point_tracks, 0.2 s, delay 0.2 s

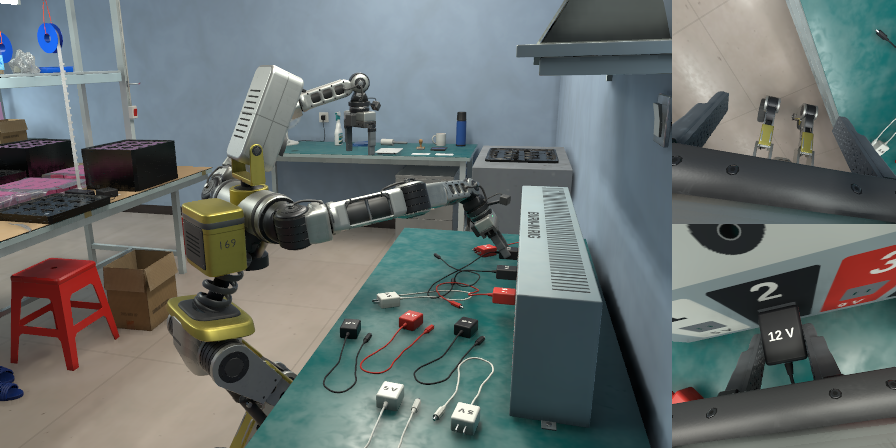R 489 77 1672, 57 82 5, -31 26 -92, 39. L 77 -241 1870, 3 96 27, 56 21 -80, 110. Base. Camera 605, -3 -96 -27
0: (481.8, 215.4, 1.667)
1: (505.3, 246.7, 1.699)
2: (504.5, 252.9, 1.645)
10: (358.5, 110.5, 1.838)
11: (371.3, 150.5, 1.818)
12: (347.4, 146.2, 1.923)
base: (0.000, 0.000, 0.000)

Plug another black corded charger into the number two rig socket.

0: (481.5, 215.4, 1.667)
1: (505.1, 246.0, 1.706)
2: (504.1, 253.8, 1.638)
10: (358.4, 110.5, 1.838)
11: (371.3, 150.5, 1.818)
12: (347.3, 146.2, 1.923)
